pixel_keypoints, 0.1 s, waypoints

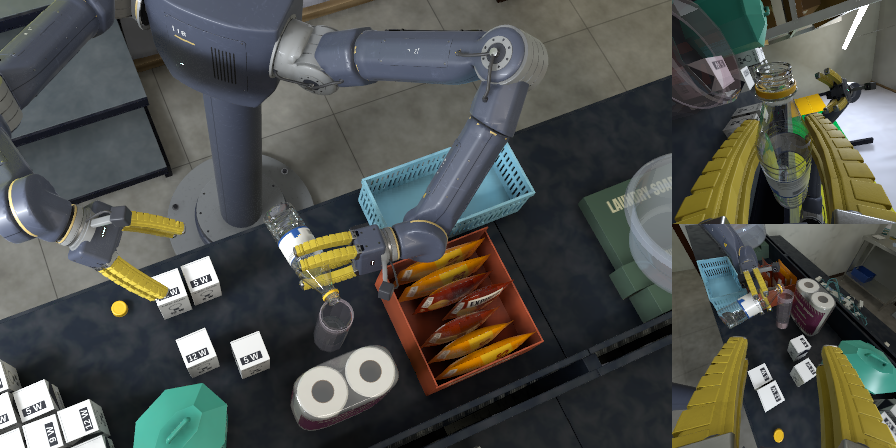R -270 62 1222, 76 36 55, -16 91 -37, 87. L -64 80 1356, -96 25 -14, -1 -49 -87, 54. Camera 1500, 9 -36 -93

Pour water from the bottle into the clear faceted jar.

R266518500342513499326600501 L526539500463552503465577498
